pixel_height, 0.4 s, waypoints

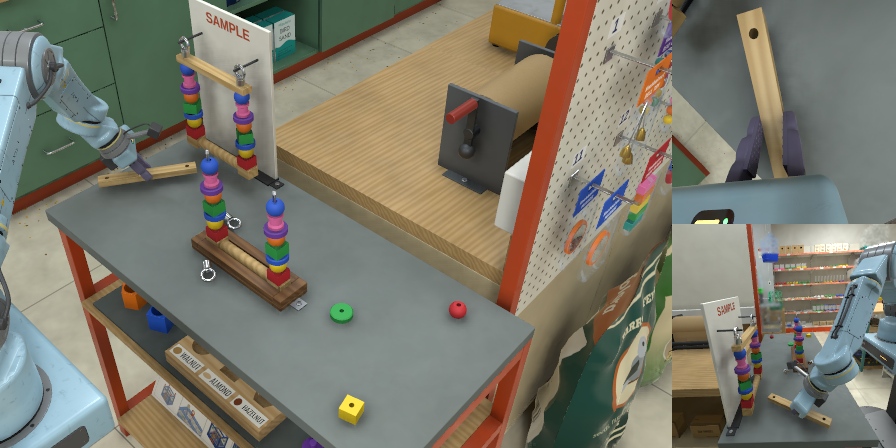R -393 929 1247, 48 86 14, 27 1 -96, 23. Camera 963, 1 65 76, 100 -2 0

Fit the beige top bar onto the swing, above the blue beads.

R150163098500524497477
